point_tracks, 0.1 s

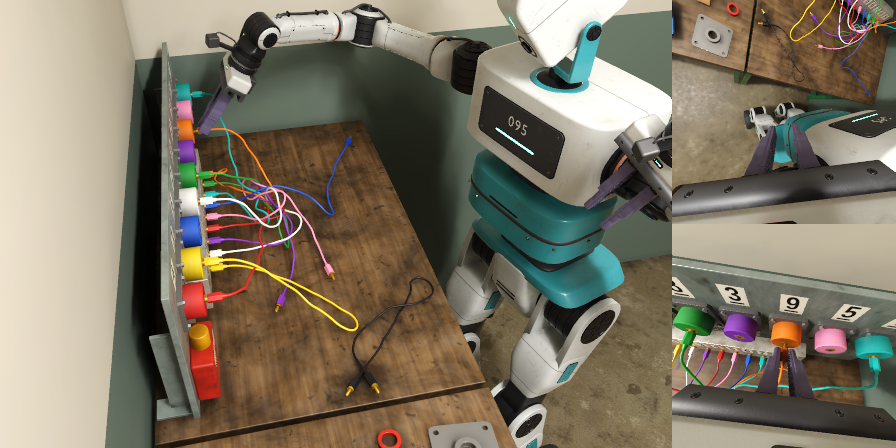R -301 -225 1390, -56 70 44, -21 -64 74, 14. L 423 -20 963, -23 47 85, -48 -82 32, 28. Base. Camera 953, 0 -76 -65
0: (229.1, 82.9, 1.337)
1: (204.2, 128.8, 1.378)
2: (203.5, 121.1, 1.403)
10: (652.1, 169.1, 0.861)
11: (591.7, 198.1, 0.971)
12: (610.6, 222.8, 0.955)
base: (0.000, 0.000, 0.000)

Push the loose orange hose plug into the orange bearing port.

0: (225.2, 83.7, 1.335)
1: (200.0, 127.9, 1.380)
2: (199.5, 123.3, 1.396)
10: (651.6, 169.2, 0.860)
11: (591.1, 198.2, 0.970)
12: (610.2, 223.0, 0.955)
